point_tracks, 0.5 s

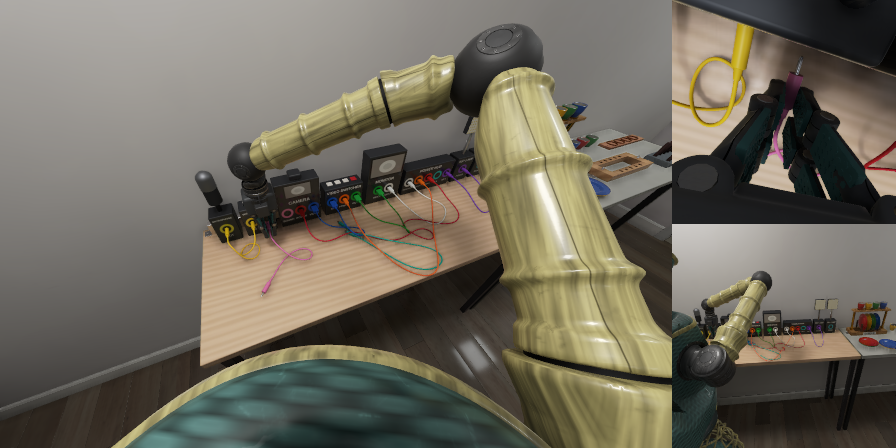R -208 12 690, -1 67 74, 93 -27 26, 10. Base. Head 5 46. Camera 1415, 0 -70 -72
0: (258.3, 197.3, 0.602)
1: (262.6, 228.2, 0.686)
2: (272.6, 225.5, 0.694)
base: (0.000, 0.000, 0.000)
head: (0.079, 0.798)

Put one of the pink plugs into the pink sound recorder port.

0: (258.4, 196.3, 0.604)
1: (264.4, 226.8, 0.690)
2: (270.9, 225.0, 0.695)
